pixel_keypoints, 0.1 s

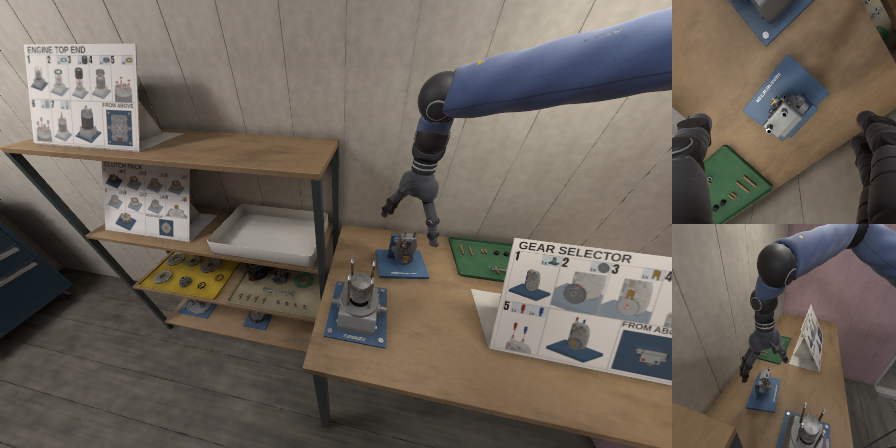R 226 0 694, 0 79 62, -57 -51 64, 152, tips 0 -91 177, 15 90 179, -15 89 179. Base. Camera 1451, 0 -79 -62

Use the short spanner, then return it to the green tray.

R581446496596520498552477498t500507499i500493499m500494499 B500500500
